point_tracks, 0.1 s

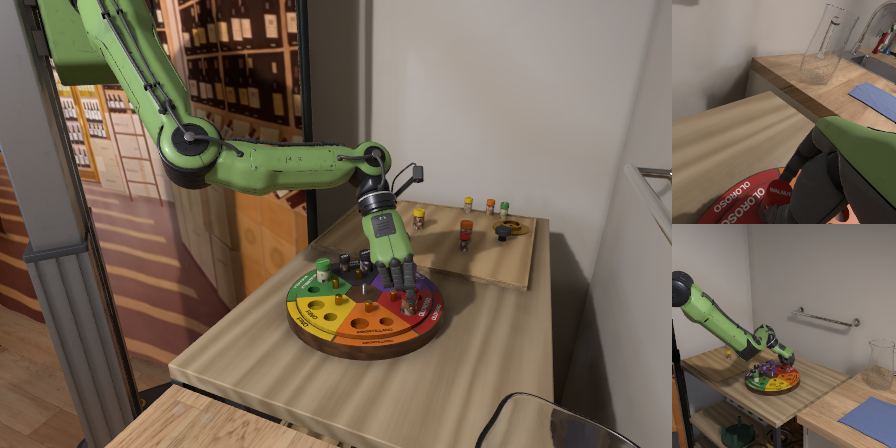R 121 111 697, 28 89 37, -2 39 -92, 14, tips 16 26 124, 15 64 125, 7 45 63, -11 43 56. Base. Camera 444, -2 -92 -38
0: (391.5, 225.9, 0.652)
1: (406.5, 284.5, 0.712)
2: (409.4, 295.5, 0.681)
3: (0.016, 0.026, 0.124)
4: (0.015, 0.064, 0.125)
5: (0.007, 0.045, 0.063)
6: (-0.011, 0.043, 0.056)
base: (0.000, 0.000, 0.000)

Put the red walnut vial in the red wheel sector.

0: (391.4, 227.1, 0.653)
1: (406.9, 287.8, 0.707)
2: (408.7, 294.3, 0.689)
3: (0.016, 0.036, 0.122)
4: (0.016, 0.055, 0.123)
